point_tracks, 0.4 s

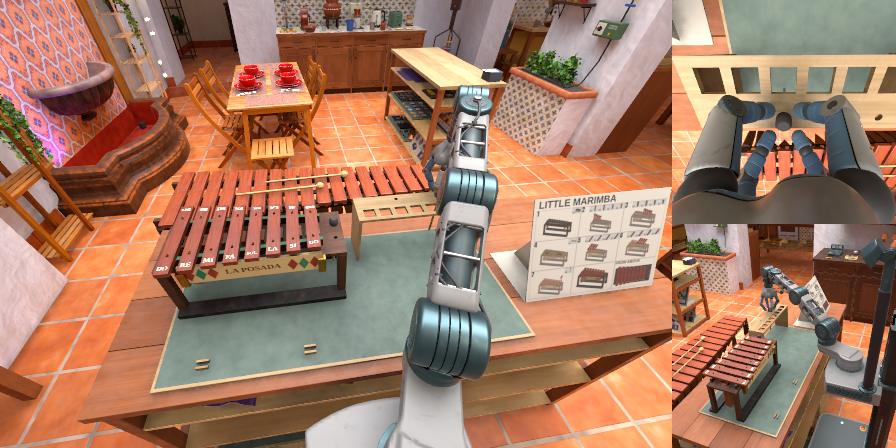R 329 -111 860, 0 72 69, -80 -42 44, 39, tips 0 -29 157, 29 0 157, 0 29 158, -29 0 157. Base. Head -8 43. Camera 723, 0 -73 -68
0: (452.5, 152.4, 0.776)
1: (450.6, 190.6, 0.847)
2: (432.2, 183.8, 0.873)
3: (0.000, -0.029, 0.157)
4: (0.029, 0.000, 0.157)
5: (0.000, 0.029, 0.158)
6: (-0.029, 0.000, 0.157)
base: (0.000, 0.000, 0.000)
head: (-0.138, 0.749)

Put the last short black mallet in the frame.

0: (451.7, 154.7, 0.783)
1: (450.0, 192.7, 0.852)
2: (431.8, 185.9, 0.878)
5: (0.000, 0.029, 0.157)
